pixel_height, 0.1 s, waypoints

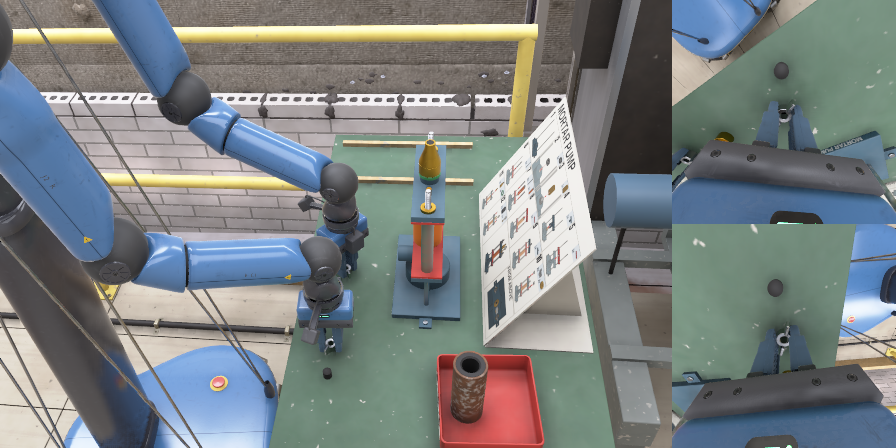R -90 1032 777, 0 100 0, -100 0 6, 18. L -60 1031 967, 0 100 0, 75 0 67, 18. Base. Camera 1048, -5 68 73, 100 8 0

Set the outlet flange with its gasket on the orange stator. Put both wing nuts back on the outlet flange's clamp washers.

R330342016500500501491 L344266016500500500491 B500500500
